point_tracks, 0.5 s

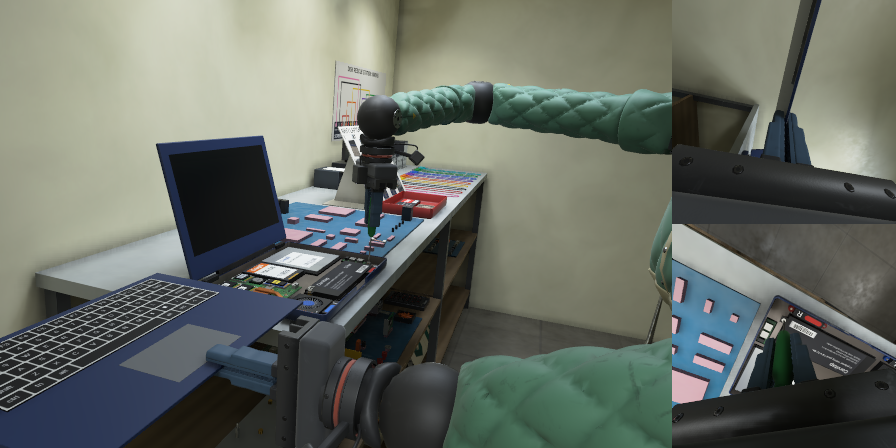R 75 -9 1057, -5 97 23, 33 24 -92, 17. L -113 135 501, -93 -13 35, 5 -97 -23, 3. Base. Camera 343, 6 -97 -23
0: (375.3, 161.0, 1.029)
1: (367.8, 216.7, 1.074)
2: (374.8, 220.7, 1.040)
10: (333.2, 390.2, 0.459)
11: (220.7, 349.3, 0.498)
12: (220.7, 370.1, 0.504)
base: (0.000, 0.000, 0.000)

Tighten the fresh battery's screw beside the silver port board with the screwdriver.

0: (375.1, 160.8, 1.029)
1: (365.9, 218.0, 1.058)
2: (375.5, 218.9, 1.056)
10: (333.0, 391.1, 0.459)
11: (220.7, 350.1, 0.499)
12: (220.5, 368.5, 0.503)
